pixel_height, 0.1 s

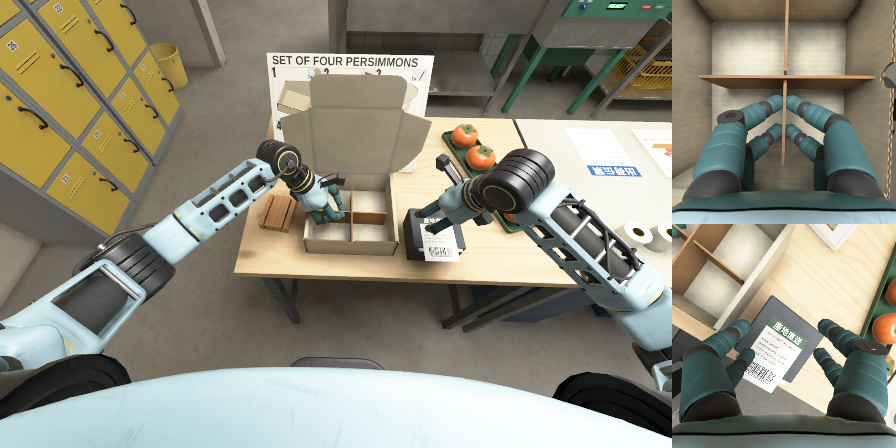R 224 489 328, -8 91 41, 81 -18 56, 69, tips 19 -43 131, 19 43 131, -19 43 131, -19 -43 131. L -4 583 379, 49 87 0, -3 2 -100, 0, tips 19 8 130, 19 -7 130, -19 -7 131, -19 8 131. Base. Camera 635, 0 86 51, 100 0 0

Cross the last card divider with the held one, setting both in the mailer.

R462205137492479493499t500500500i500500500m500500500r500500500 L333212051500500500505t500504500i500496500m500496500r500504500 B500500500
